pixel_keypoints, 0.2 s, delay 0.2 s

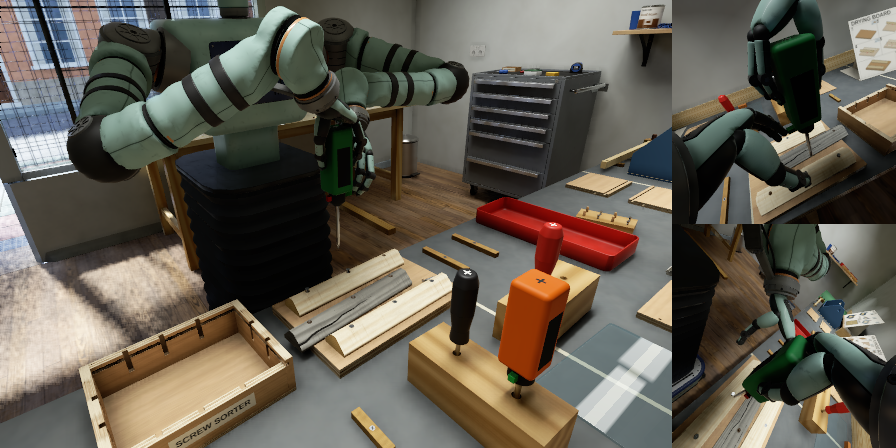R 3 -103 643, -2 88 48, 74 -31 59, 36, tips 21 16 104, 17 64 105, 3 64 105. L 14 -74 720, -35 93 11, -61 -31 73, 59, tips 13 -3 105, 17 -75 106, 3 -75 106. Base. Camera 1251, -5 -90 -43

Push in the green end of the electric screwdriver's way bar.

R502290500492408507510400493t500525493i500482496m500494498 L527345495490431498517448491t500500500i501500500m500500500 B500500500
